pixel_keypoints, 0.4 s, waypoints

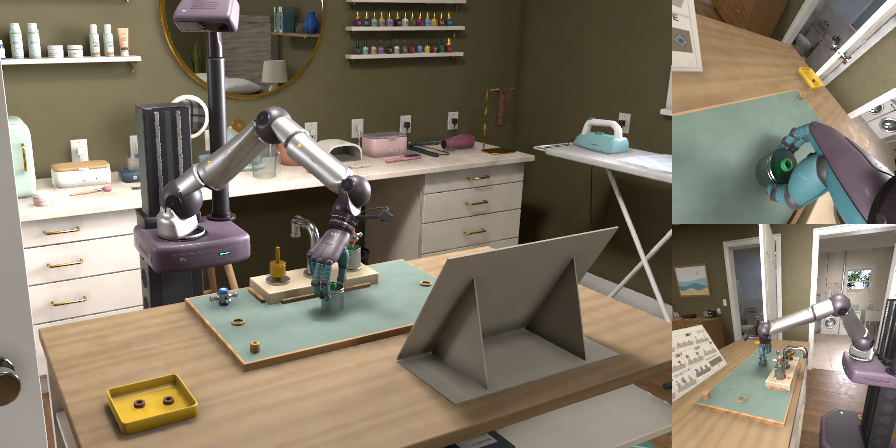R -9 151 1650, -1 96 28, -56 23 -80, 45, tips 15 16 125, 24 76 125, 6 76 125, -10 41 58, -21 40 53. Base. Camera 674, 1 -96 -28

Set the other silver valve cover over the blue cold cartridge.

R482459496489531493476540500t502520497i499490498m500491498r500501498l500501499
